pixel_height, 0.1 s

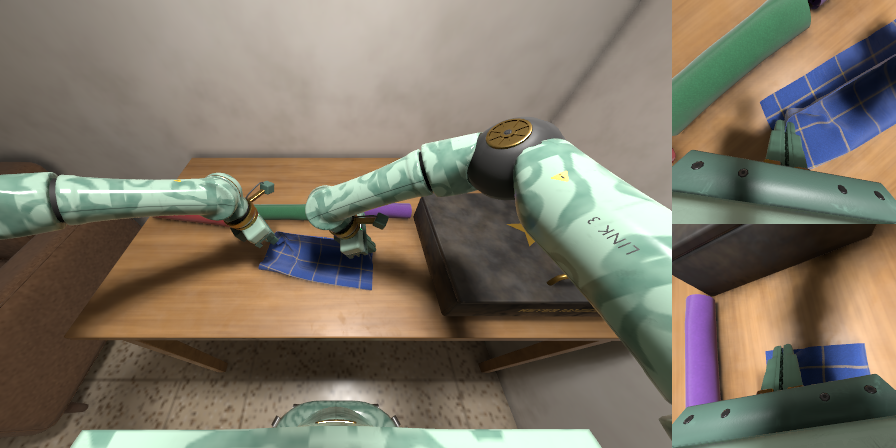R 91 490 332, 53 84 12, 0 14 -99, 2. L -172 491 360, 26 94 21, 61 1 -79, 2. Base. Head 0 50. Camera 530, 0 77 64, 100 0 0

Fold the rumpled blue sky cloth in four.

R370246032500500500498 L273238031500500500499 B500500500 E499500
